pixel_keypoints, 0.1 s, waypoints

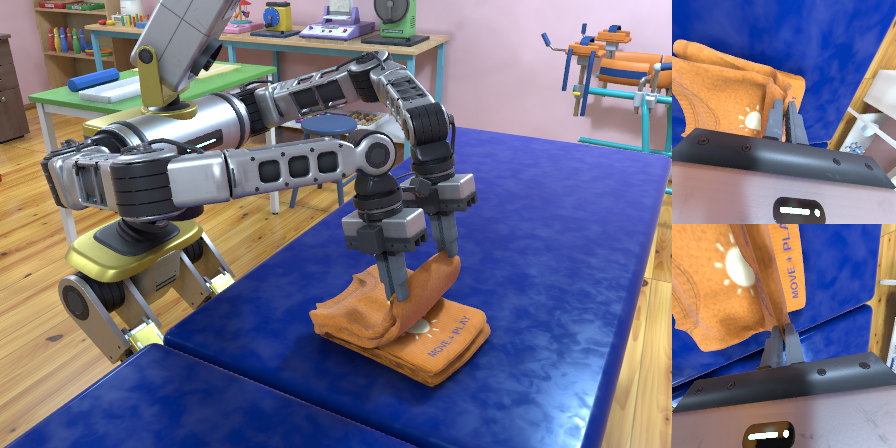R 88 98 893, 21 94 28, 78 1 -62, 6. L 184 41 1013, 21 94 28, 78 1 -63, 6. Base. Camera 615, -1 -90 -43

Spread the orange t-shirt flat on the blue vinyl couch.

R513415497521534499538535495 L571372496590478498578478495 B500500500
